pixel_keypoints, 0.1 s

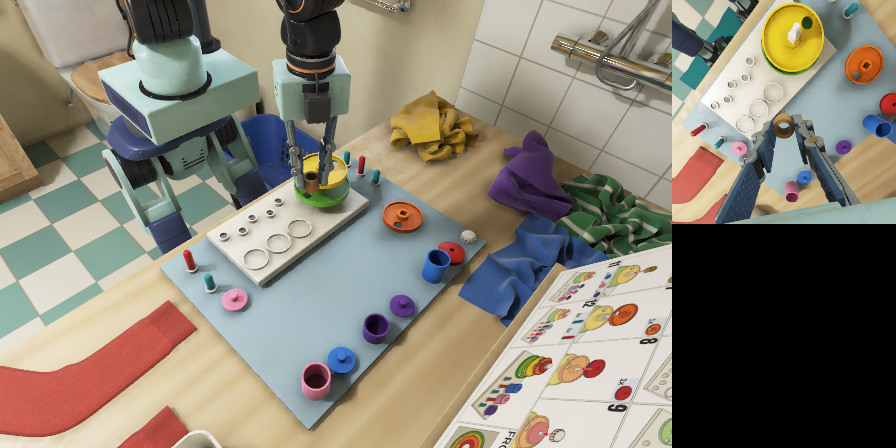R -40 -83 673, -4 68 74, 97 -15 19, 26. Base. Camera 634, 4 -68 -74

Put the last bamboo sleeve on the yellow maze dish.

R481282538475382538486380531 B500500500
